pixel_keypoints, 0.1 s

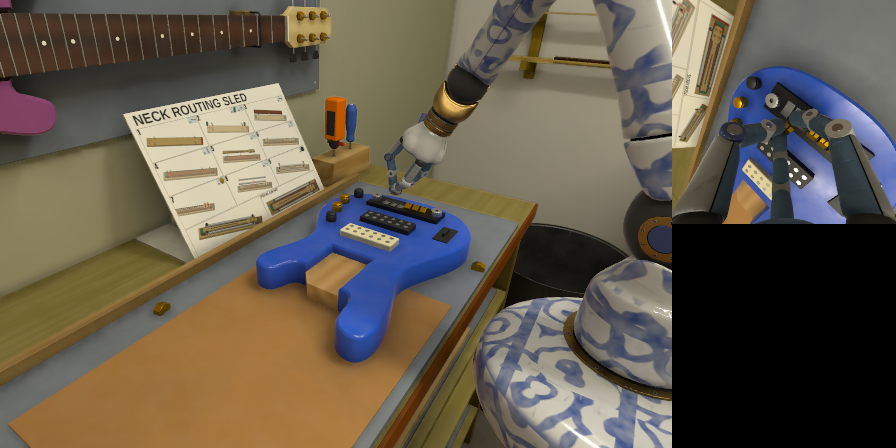R 127 -83 935, -42 66 62, 73 65 -21, 10, tips 0 -7 143, 17 6 147, -14 2 146. Base. Camera 459, 3 -89 -45

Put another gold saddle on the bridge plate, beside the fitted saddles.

R594376506560438504568447506t500500500i488495494m512500495
